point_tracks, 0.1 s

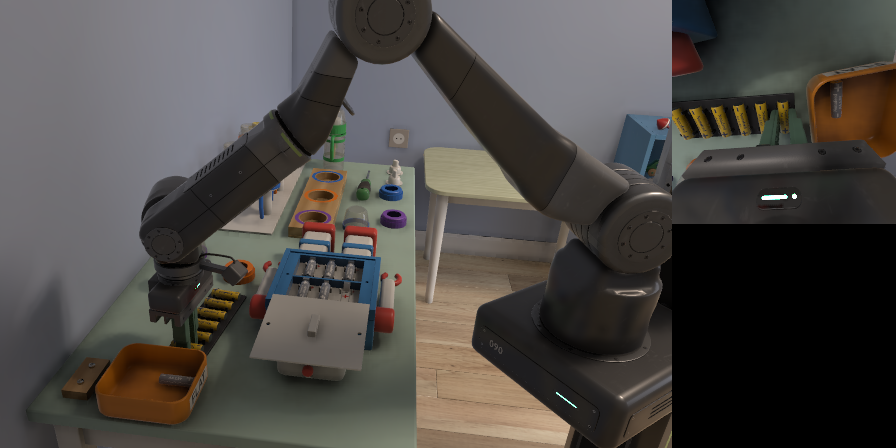R -225 180 885, -4 89 45, -22 43 -88, 13. Base. Camera 585, 4 -89 -45
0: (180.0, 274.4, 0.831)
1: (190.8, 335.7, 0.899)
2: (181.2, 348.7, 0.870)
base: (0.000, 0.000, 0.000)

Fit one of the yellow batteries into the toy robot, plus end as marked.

0: (178.6, 265.9, 0.825)
1: (187.5, 330.7, 0.887)
2: (181.6, 338.6, 0.870)
